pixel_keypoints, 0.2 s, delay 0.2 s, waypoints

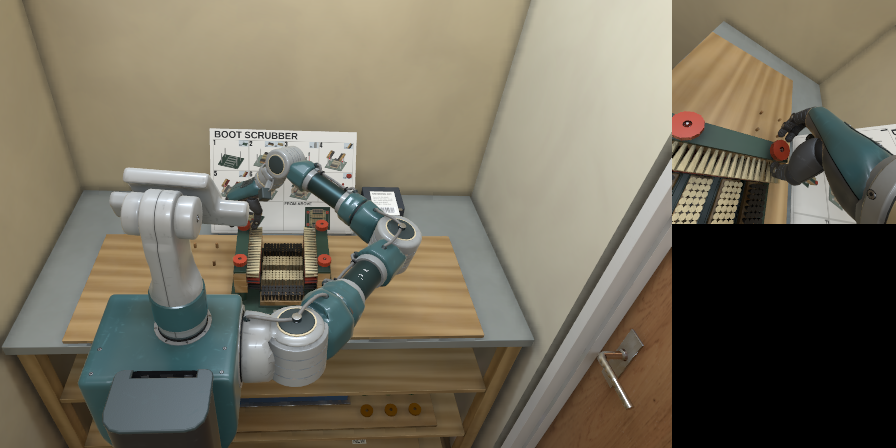R -236 -3 1282, -8 77 64, -98 -18 10, 40, tips 14 19 124, 24 74 125, 6 74 125, -10 40 66, -21 39 60. Base. Camera 996, 7 -76 -64

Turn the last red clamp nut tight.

R405441500417500500398494500t501502500i500500500m501499500r500500499l500500500 B500500500
